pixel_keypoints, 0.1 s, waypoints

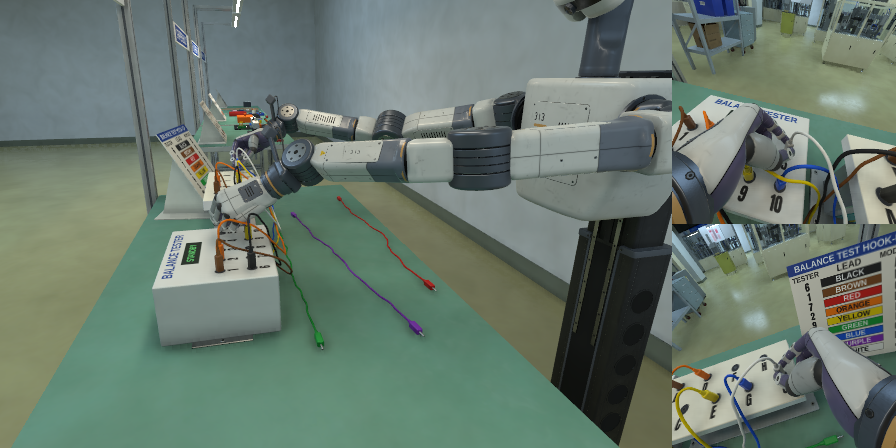R -286 -179 1250, -19 84 -51, -96 -5 28, 0, tips 16 36 124, 16 57 125, 6 45 63, -10 43 56, -22 42 51. L -238 -7 887, -49 53 69, 72 -19 66, 0, tips 16 -36 124, 16 -57 125, 7 -45 63, -10 -43 56, -22 -42 51. Camera 421, 0 -95 -33

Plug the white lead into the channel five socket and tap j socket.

R414367501403412503400412501t503526489i504475488m500500501r500500501l500500500 L400438510389497503381500503t502473488i505527487m500500501r500501500l500500500
